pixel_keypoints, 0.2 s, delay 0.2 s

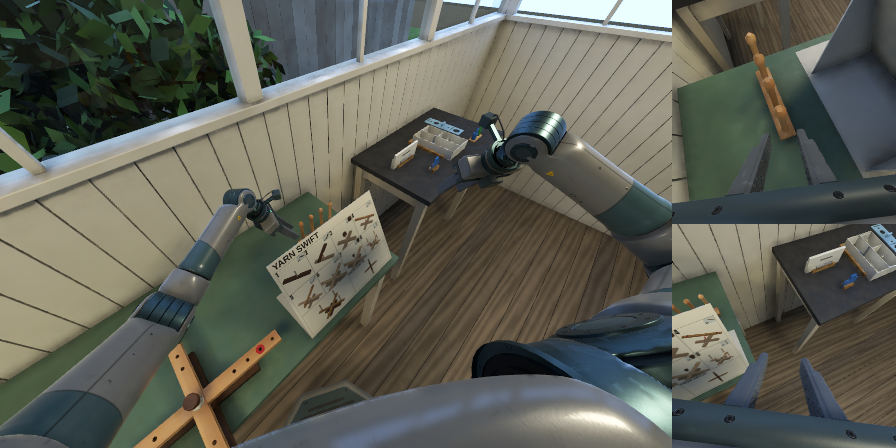R 328 -103 671, -9 19 98, 98 -15 12, 50. L -166 28 891, 43 36 83, 52 65 -55, 40. Base. Head -16 50. Camera 806, 0 -65 -76

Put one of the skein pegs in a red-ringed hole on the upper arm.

R642419500 L442493524 B500500500
